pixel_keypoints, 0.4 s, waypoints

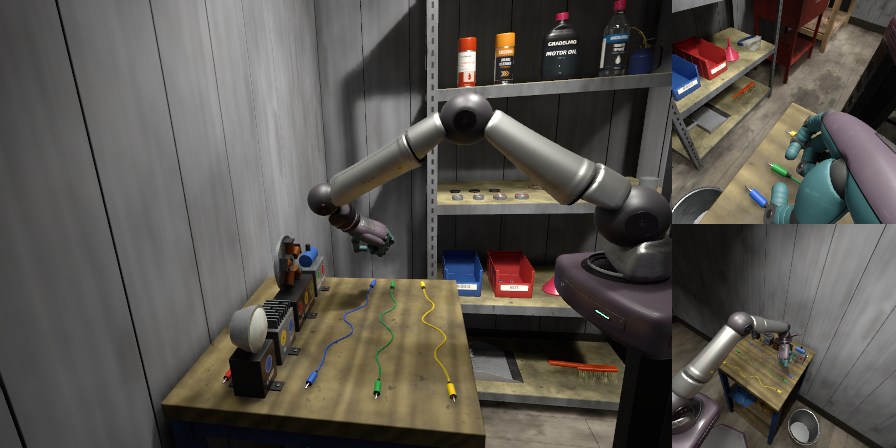R 98 75 1084, 7 72 69, 100 -7 -3, 14, tips 17 26 107, 17 68 108, 6 44 74, -10 40 66, -21 39 60. Base. Camera 498, -7 -96 -29

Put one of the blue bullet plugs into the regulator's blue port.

R536553552529595549544594547t500500500i500500500m500500500l500500500 B500500500
